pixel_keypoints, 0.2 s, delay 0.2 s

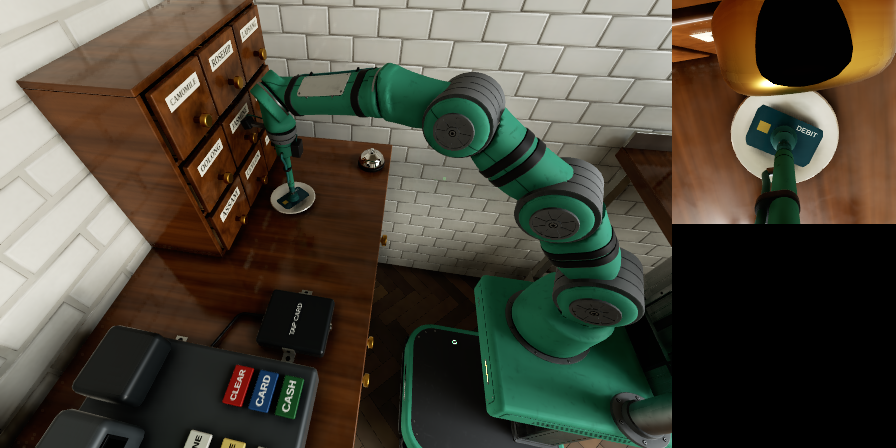R -122 -72 885, 2 65 76, 18 -75 63, 40. Camera 634, -2 -64 -76

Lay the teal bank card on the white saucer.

R451409489454468491460447491
